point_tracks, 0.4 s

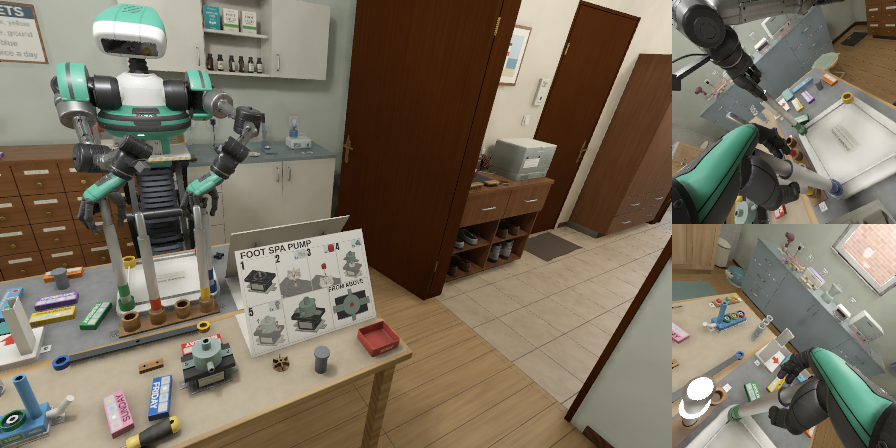R -617 1 918, -8 90 43, -72 25 -65, 41, tips 15 19 124, 24 74 126, 6 75 125, -9 40 65, -22 40 59. L -407 -33 1033, -9 89 44, 88 -13 45, 40, tips 15 -19 124, 24 -74 125, 6 -75 125, -10 -40 66, -21 -39 60. Base. Camera 772, 8 -89 -44
0: (97.0, 181.2, 0.866)
1: (119.5, 220.7, 0.938)
2: (93.6, 226.3, 0.898)
3: (0.015, 0.019, 0.124)
4: (0.024, 0.074, 0.126)
5: (0.006, 0.075, 0.125)
6: (-0.009, 0.040, 0.065)
7: (-0.022, 0.040, 0.059)
10: (197.8, 174.4, 0.980)
11: (211.8, 211.0, 1.046)
12: (190.7, 213.4, 1.019)
13: (0.015, -0.019, 0.124)
14: (0.024, -0.074, 0.125)
15: (0.006, -0.075, 0.125)
16: (-0.010, -0.040, 0.066)
17: (-0.021, -0.039, 0.060)
base: (0.000, 0.000, 0.000)

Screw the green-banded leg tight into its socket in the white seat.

0: (98.4, 180.2, 0.873)
1: (119.3, 218.5, 0.949)
2: (95.8, 225.8, 0.901)
4: (0.023, 0.074, 0.126)
6: (-0.010, 0.040, 0.066)
7: (-0.021, 0.040, 0.059)
10: (197.7, 174.3, 0.980)
11: (211.7, 210.9, 1.046)
12: (190.6, 213.3, 1.019)
